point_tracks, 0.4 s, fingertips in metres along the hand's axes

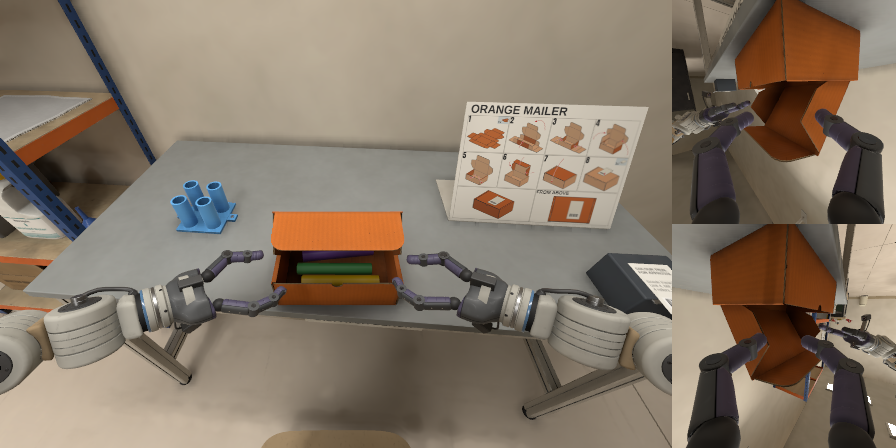R 126 83 472, -78 -20 59, -58 59 -56, 40, tips 0 -29 146, 0 28 146. L -122 86 470, 79 -19 58, -56 -60 57, 73, tips 0 45 146, 0 -44 146. Base. Head 0 45. Camera 1300, 0 -71 -71
0: (482.2, 295.4, 0.401)
1: (413.8, 259.2, 0.489)
2: (399.0, 282.8, 0.455)
3 thumb: (0.000, -0.029, 0.146)
4 index: (0.000, 0.028, 0.146)
10: (189.4, 296.1, 0.400)
11: (255.1, 254.6, 0.496)
12: (277.0, 292.1, 0.443)
13 thumb: (0.000, 0.045, 0.146)
14 index: (0.000, -0.044, 0.146)
base: (0.000, 0.000, 0.000)
head: (-0.001, 0.784)

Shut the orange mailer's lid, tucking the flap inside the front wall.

0: (510.6, 276.3, 0.409)
1: (430.4, 257.3, 0.487)
2: (426.5, 286.8, 0.451)
10: (158.3, 270.9, 0.404)
11: (238.0, 247.0, 0.494)
12: (244.5, 290.3, 0.437)
